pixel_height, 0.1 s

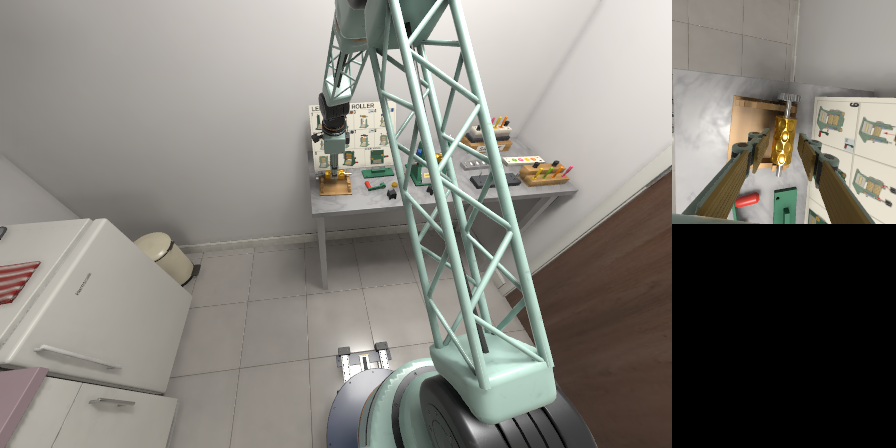R -9 667 904, -1 97 25, -5 -25 97, 56. Base. Camera 741, 0 76 65, 100 0 0

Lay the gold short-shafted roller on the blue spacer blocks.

R333171056501500500500 B500500500
